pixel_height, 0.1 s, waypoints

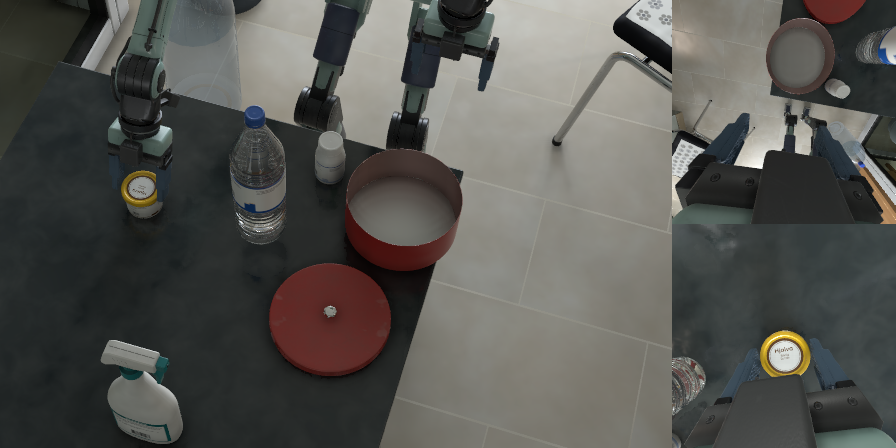R -293 1541 1026, -9 95 -29, -95 0 30, 71. L 210 1284 1075, 0 100 0, -95 0 30, 94. Camera 1602, 2 85 53, 100 -3 0

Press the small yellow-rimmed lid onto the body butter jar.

R141188047501500500490 L449071318500500500500
